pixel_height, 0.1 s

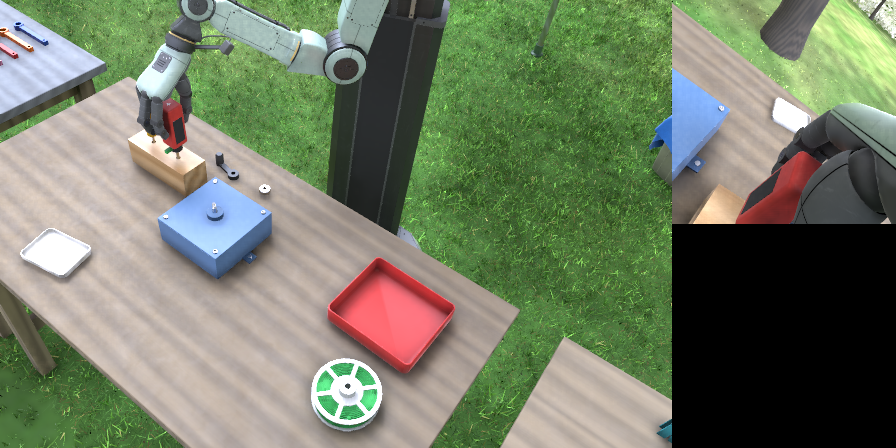R -302 848 1049, 1 100 0, -61 1 -79, 46, tips 19 23 149, 31 88 150, 8 88 150, -14 48 79. Camera 1021, 6 74 67, 100 -7 0

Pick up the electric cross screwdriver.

R171123172500500500478t500510500i500492500m500492500r500501500
